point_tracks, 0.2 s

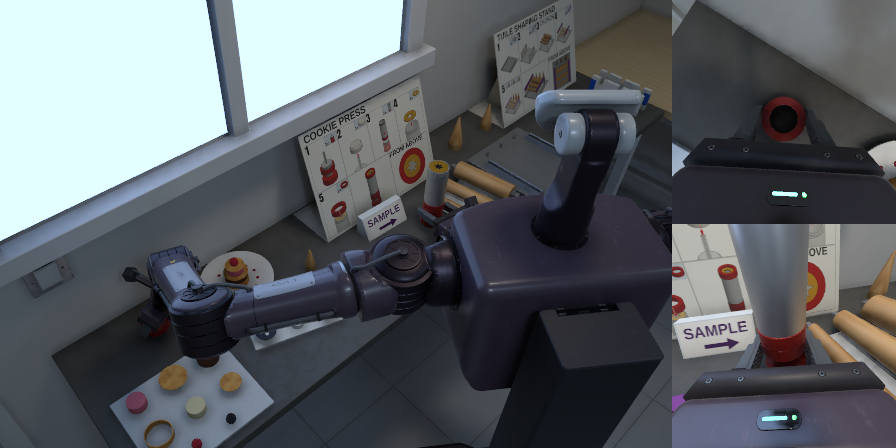R 254 -43 1594, -53 -43 73, 84 -38 38, 55. L -415 220 1359, -43 50 75, 37 -66 66, 61. Base. Camera 1136, -1 -71 -70
0: (461.0, 226.5, 1.506)
1: (419.2, 212.3, 1.580)
2: (441.1, 201.8, 1.609)
10: (164.2, 298.1, 1.269)
11: (162.6, 306.3, 1.385)
12: (142.3, 333.3, 1.332)
base: (0.000, 0.000, 0.000)

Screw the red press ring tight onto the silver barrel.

0: (460.9, 226.5, 1.506)
1: (421.0, 211.4, 1.582)
2: (439.4, 202.6, 1.606)
10: (162.0, 292.1, 1.255)
11: (159.5, 302.5, 1.368)
12: (141.4, 326.4, 1.322)
